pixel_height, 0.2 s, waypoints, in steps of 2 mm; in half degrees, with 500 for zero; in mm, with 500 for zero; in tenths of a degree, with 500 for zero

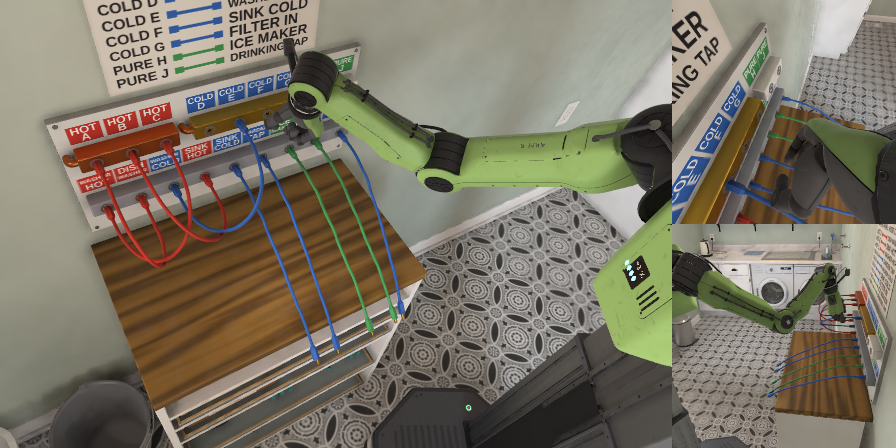R -23 718 748, -64 75 12, 72 54 43, 9, tips 18 30 107, 18 64 107, 7 44 74, -10 40 66. Base. Camera 1904, 10 80 59, 99 -13 0

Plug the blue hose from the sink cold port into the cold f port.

R276133592502494501501t500499500i500500500m500500499r500500499
